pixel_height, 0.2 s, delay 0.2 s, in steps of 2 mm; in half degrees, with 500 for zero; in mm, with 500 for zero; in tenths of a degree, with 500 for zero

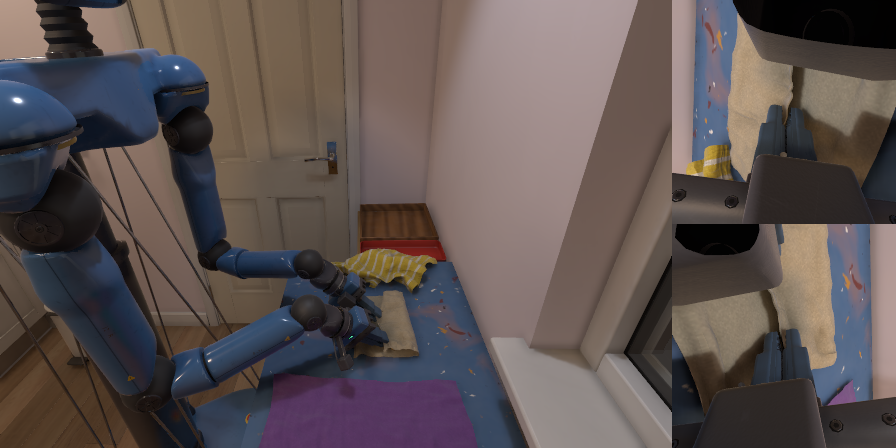R 78 661 610, 71 65 26, 67 -74 1, 6. L 72 662 696, 74 66 -12, -67 74 -2, 6. Base. Camera 1504, -2 48 87, 100 5 0

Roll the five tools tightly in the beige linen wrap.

R375336427500500499508 L369309427500500500509
